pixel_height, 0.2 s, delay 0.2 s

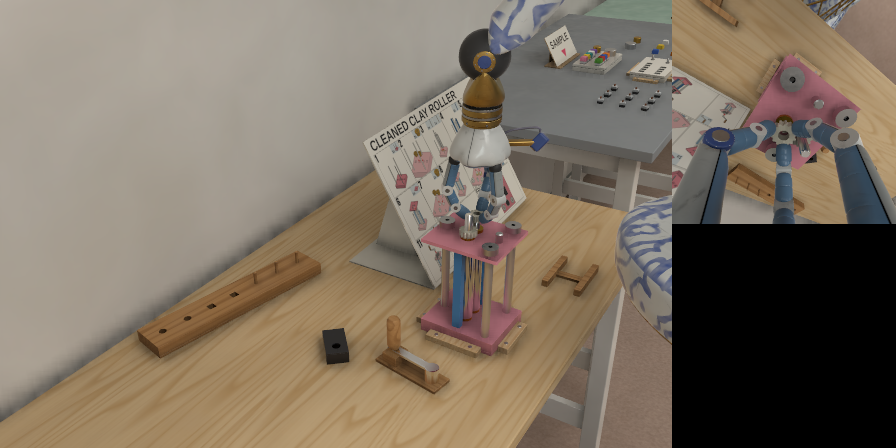R 197 569 1054, 0 100 -1, -53 -1 -85, 20, tips 0 -19 146, 16 9 146, -16 9 146. Base. Camera 785, -2 48 87, 100 5 0

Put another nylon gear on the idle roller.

R476212211500500500485t500508496i490495494m510495494 B500500500
